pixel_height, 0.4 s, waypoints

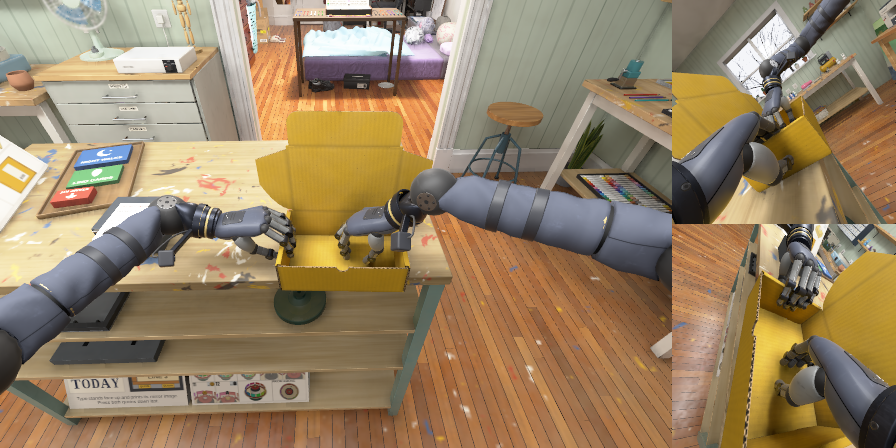R 52 485 439, 0 100 3, -90 -1 43, 28, tips 14 38 123, 20 78 127, 4 83 125, -13 92 122, -28 93 108. L -106 465 432, 61 79 0, -79 61 -1, 9, tips 16 -37 122, 22 -62 124, 4 -60 124, -12 -62 122, -27 -76 109. Base. Head -1 42. Camera 503, 0 67 75, 100 0 0

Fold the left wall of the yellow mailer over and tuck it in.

R365260012496506500505t501483501i501499499m500497500r500491500l500492502 L282254033500499497491t504465480i498522492m500507496r500507498l500504500 B500500500
